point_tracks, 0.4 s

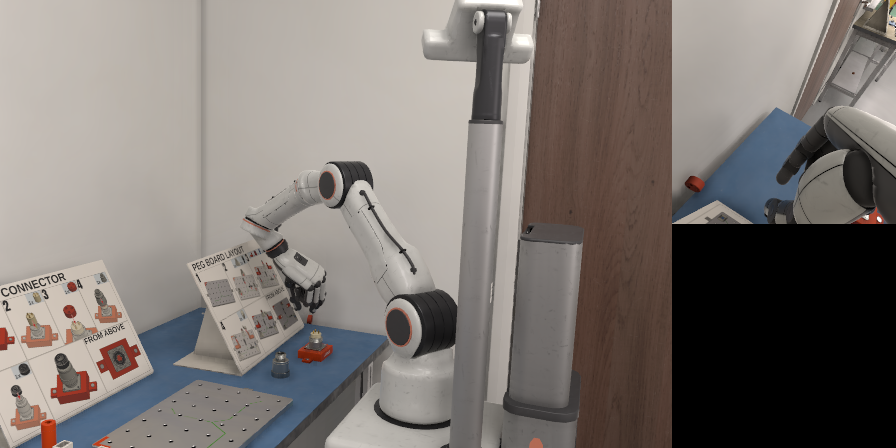R -88 235 1883, -6 88 47, 97 16 -17, 9, tips 21 45 177, 22 88 178, 9 62 106, -14 58 93, -30 55 85. Base. Camera 614, 3 -99 -15
0: (305.9, 269.5, 1.826)
1: (299.6, 304.1, 1.885)
2: (309.2, 305.8, 1.880)
3: (0.021, 0.045, 0.177)
4: (0.022, 0.088, 0.178)
5: (0.009, 0.062, 0.106)
6: (-0.014, 0.058, 0.093)
7: (-0.030, 0.055, 0.085)
base: (0.000, 0.000, 0.000)

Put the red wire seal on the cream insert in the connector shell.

0: (312.6, 269.8, 1.894)
1: (304.2, 300.3, 1.963)
2: (313.1, 302.9, 1.957)
3: (0.021, 0.046, 0.176)
7: (-0.029, 0.056, 0.085)
